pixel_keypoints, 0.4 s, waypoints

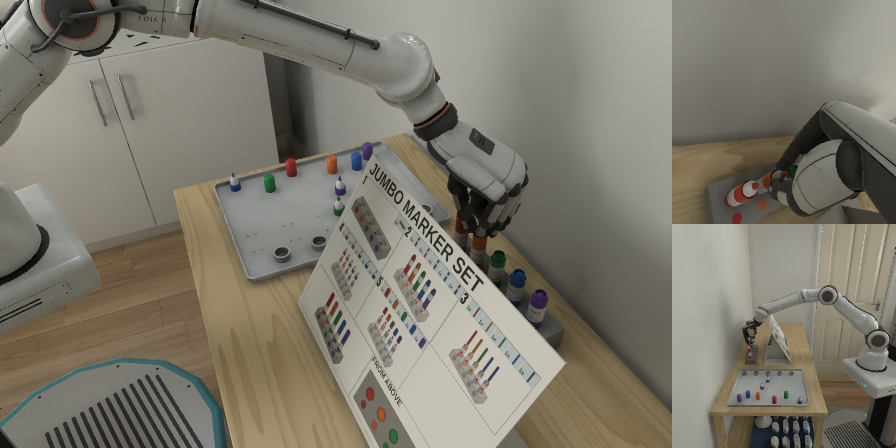R 235 1 888, 5 77 64, 92 20 -32, 2, tips 22 51 176, 22 84 178, 9 64 89, -14 61 80, -31 59 72. Base. Camera 715, -6 -77 -64

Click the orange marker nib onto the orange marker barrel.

R653403495638495495649498497t502515495i502486496m500500500r500500500l501500501 B500500500
